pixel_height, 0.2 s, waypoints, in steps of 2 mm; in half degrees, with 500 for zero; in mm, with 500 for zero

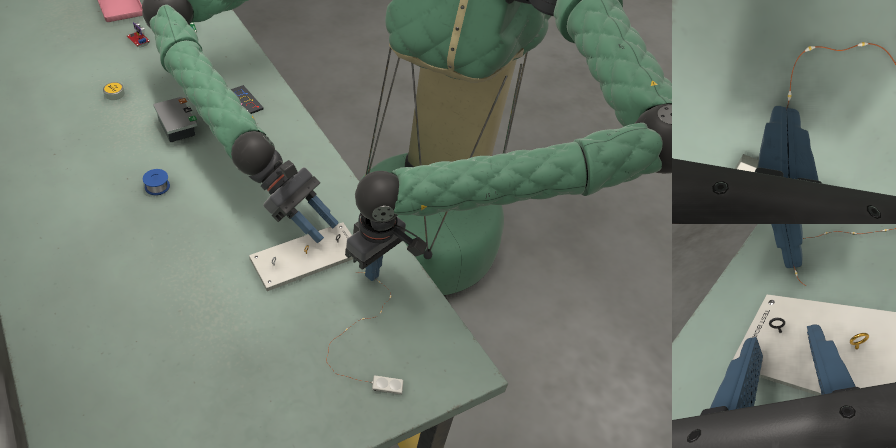R 6 1042 935, 70 50 -51, -59 0 -81, 40. L 100 1055 836, 0 100 -1, -74 0 -68, 0. Camera 1876, 2 74 67, 100 -3 0

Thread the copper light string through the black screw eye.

R324228417 L371271411500500500513
